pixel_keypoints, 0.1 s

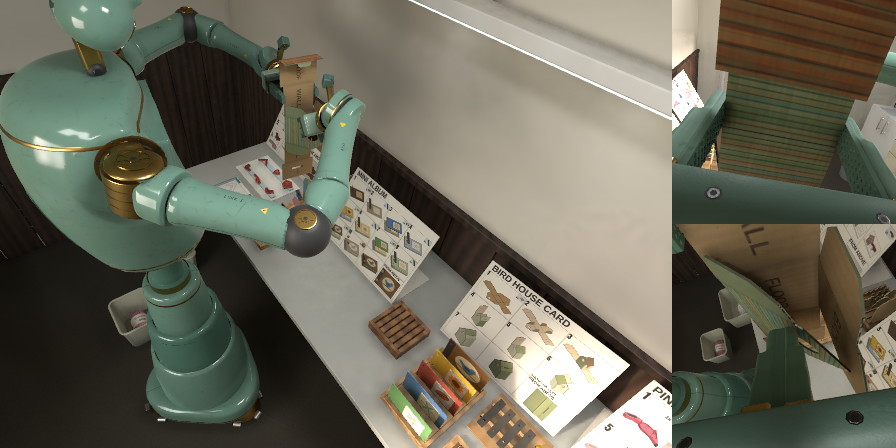R -66 -246 1029, -40 -7 91, 88 -31 36, 0. L -95 -330 1022, 47 62 -63, -88 31 -35, 81. Base. Camera 1981, 6 -69 -72

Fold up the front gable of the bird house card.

R495336516472350513482346515 L444278500446311502478300499 B500500500
